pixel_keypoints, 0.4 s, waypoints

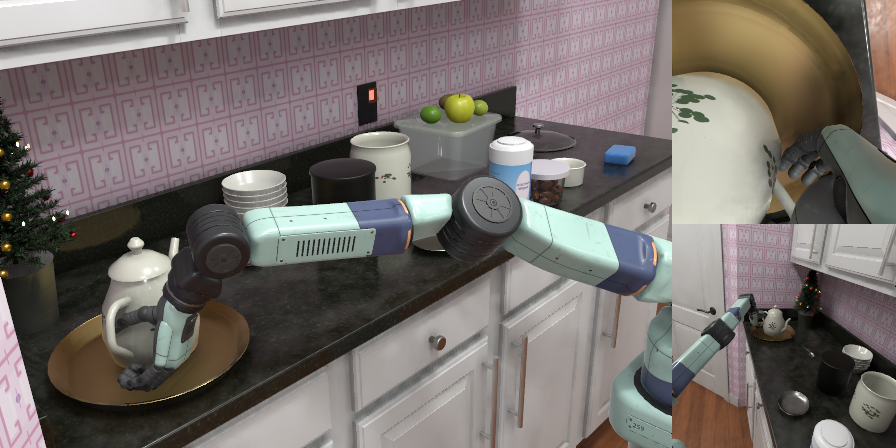R -298 178 975, -91 26 33, 32 94 14, 50, tips 15 14 124, 21 79 126, 4 80 125, -13 80 121, -28 82 109. Camera 583, -5 -92 -38

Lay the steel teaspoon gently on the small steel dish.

R426581462356592495375654483t500500500i500500500m500500500l500499500
